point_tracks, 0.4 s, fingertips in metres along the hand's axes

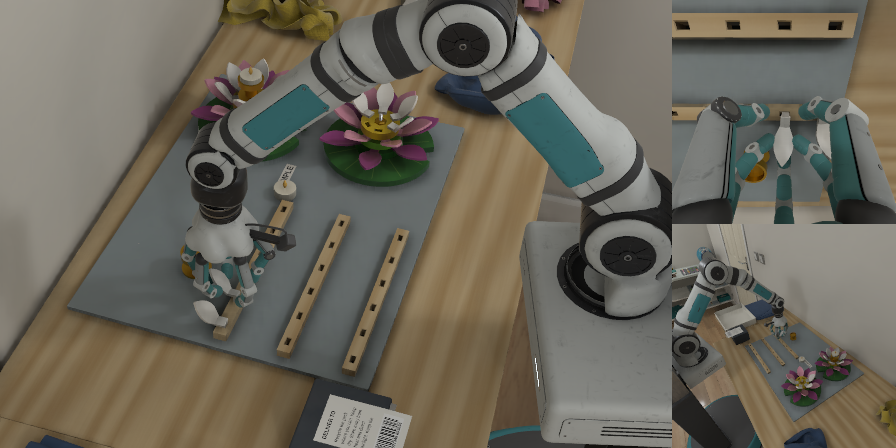R -166 86 1589, -3 70 71, -95 20 -24, 41, tips 0 -41 147, 39 -13 146, 10 16 146, -15 22 147, -18 -6 147. Base. Camera 1246, 3 -71 -71
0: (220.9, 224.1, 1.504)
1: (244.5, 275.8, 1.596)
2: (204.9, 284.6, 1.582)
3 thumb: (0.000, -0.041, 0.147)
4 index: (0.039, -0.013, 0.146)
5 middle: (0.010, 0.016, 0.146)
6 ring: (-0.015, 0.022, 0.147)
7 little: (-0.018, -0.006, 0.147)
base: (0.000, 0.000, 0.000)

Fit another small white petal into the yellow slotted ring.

0: (231.6, 176.9, 1.475)
1: (249.7, 233.4, 1.566)
2: (219.6, 240.8, 1.553)
3 thumb: (0.000, -0.040, 0.147)
5 middle: (-0.002, 0.009, 0.140)
7 little: (-0.005, 0.001, 0.140)
